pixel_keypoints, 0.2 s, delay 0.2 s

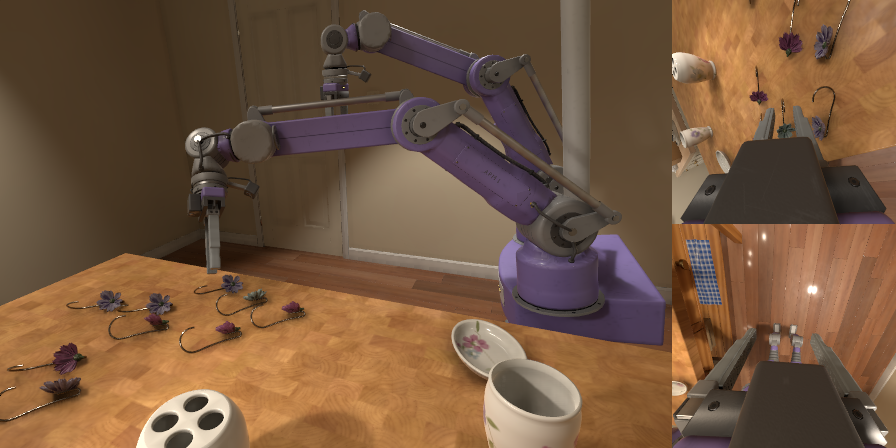R 7 -239 1013, 5 95 32, 41 -31 86, 80. L -222 74 668, 14 94 -32, -43 35 83, 26. Camera 350, -5 -95 -32

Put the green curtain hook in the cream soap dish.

R499300500 L376475498376570497380561497
